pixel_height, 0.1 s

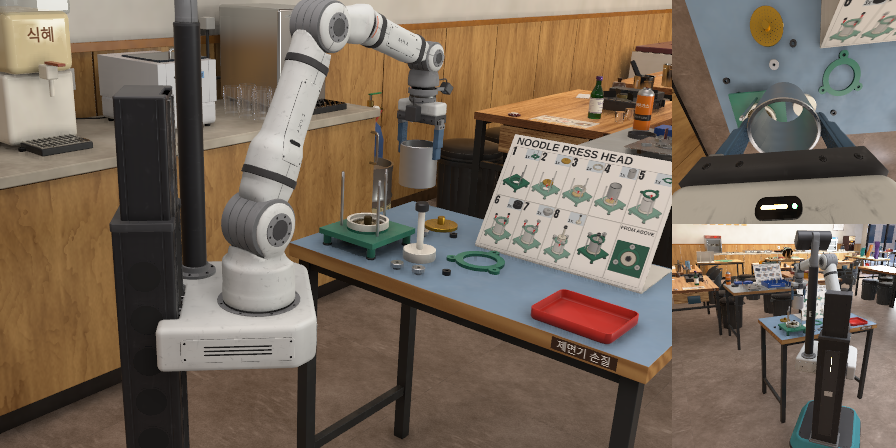R 211 414 1806, -1 100 0, 74 0 -67, 90. Base. Camera 656, 1 32 95, 100 -3 0

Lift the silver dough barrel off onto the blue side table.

R429168198500500500490 B500500500
